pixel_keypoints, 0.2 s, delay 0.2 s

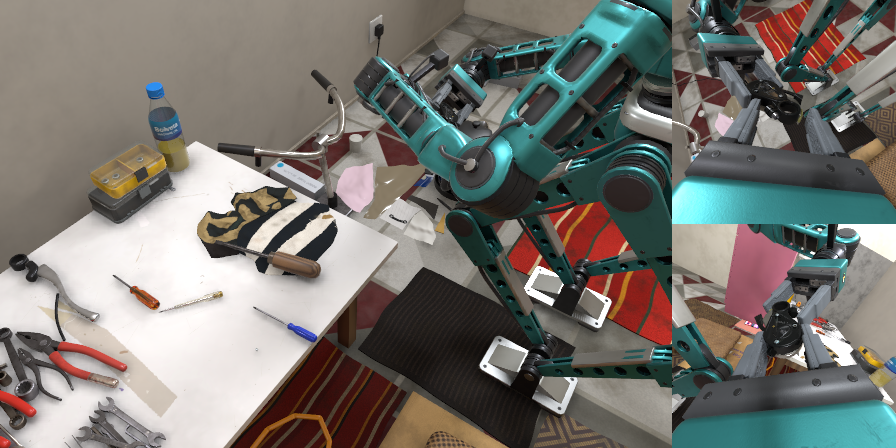R 220 -220 1046, -47 64 -61, -73 -67 -14, 48. L 195 -192 994, 62 18 77, 31 84 -44, 64. Camera 771, -1 -69 -72

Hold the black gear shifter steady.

R626293500618350499598320501 L564312489
